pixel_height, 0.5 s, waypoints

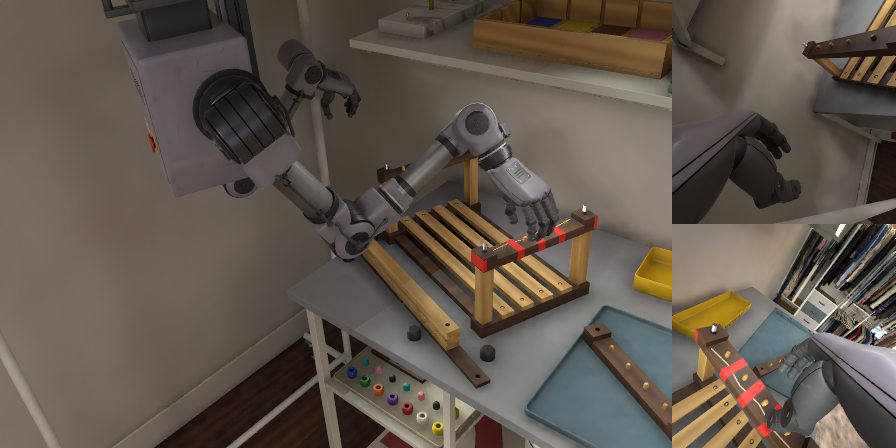R 301 686 1017, 7 100 2, 70 -3 -71, 51, tips 15 14 124, 23 80 125, 5 81 125, -14 81 122, -35 81 109. L -59 651 1565, -9 93 37, -97 0 -24, 39, tips 15 -20 124, 23 -73 126, 5 -74 125, -13 -73 121, -34 -74 110. Base. Camera 924, -6 54 84, 99 11 0

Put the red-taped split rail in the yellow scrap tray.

R535222225507539490499t500500500i500500500m500500500r500500500l500500500 L339112273500500500501t500500500i500500500m500500500r500500500l500500500 B500500500
